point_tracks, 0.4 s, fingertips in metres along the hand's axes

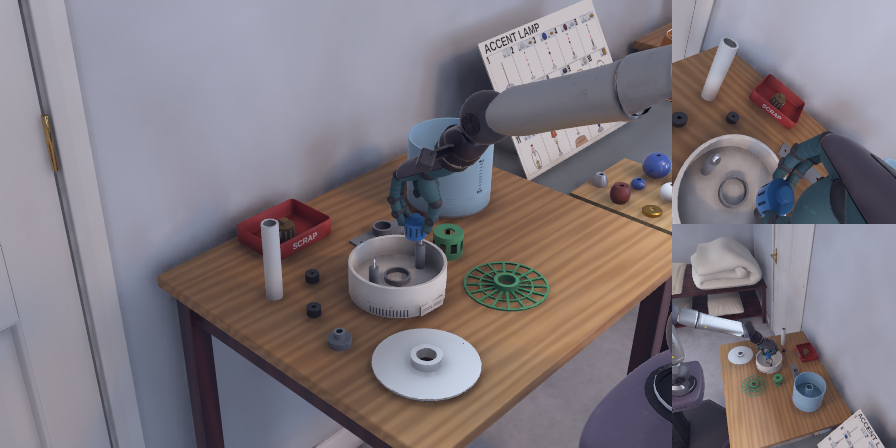R 127 -5 1435, 3 86 51, -72 -34 61, 29, tips 15 24 124, 24 68 125, 6 68 125, -10 42 56, -22 42 51. Base. Camera 867, -2 -86 -52
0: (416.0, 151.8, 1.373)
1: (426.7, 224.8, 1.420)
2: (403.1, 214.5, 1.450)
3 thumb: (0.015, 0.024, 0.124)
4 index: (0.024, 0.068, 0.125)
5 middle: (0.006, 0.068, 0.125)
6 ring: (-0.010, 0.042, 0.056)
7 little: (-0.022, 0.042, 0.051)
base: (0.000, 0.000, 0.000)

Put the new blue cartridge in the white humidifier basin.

0: (397.1, 178.4, 1.383)
1: (403.9, 248.4, 1.435)
2: (388.2, 240.4, 1.456)
3 thumb: (0.016, 0.040, 0.120)
4 index: (0.023, 0.059, 0.123)
5 middle: (0.005, 0.061, 0.122)
6 ring: (-0.011, 0.042, 0.056)
